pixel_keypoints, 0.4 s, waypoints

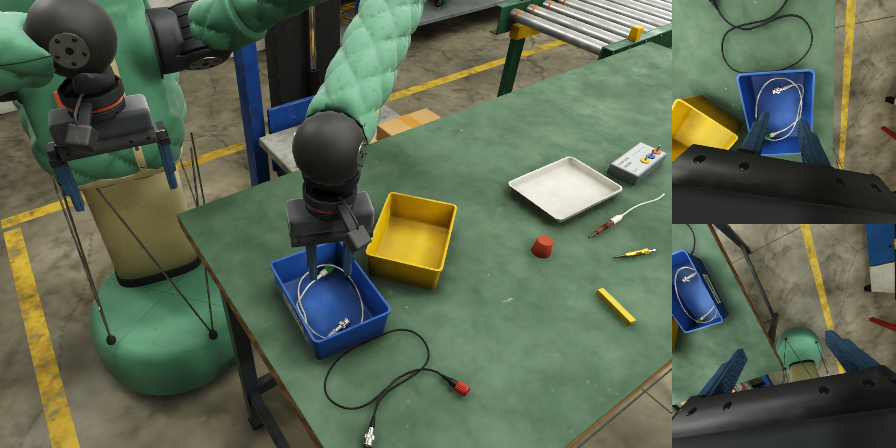R -284 -47 680, -1 74 67, -92 26 -30, 110. L -9 65 741, -1 74 67, -98 12 -14, 40. Camera 680, 0 -74 -67

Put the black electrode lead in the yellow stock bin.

R263328500 L528514457505598477545614446
